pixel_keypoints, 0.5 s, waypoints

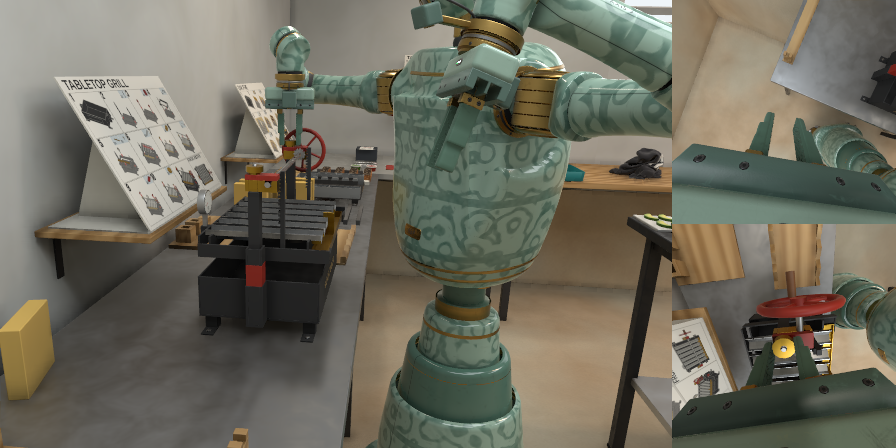R -108 -199 1294, -2 96 27, 100 1 3, 28. L 122 -74 625, -36 93 9, -10 -14 99, 28. Base. Camera 484, 3 -96 -27

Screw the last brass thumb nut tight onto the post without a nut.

R457296508453373507461374506 L644254496598404497610405497 B501500501
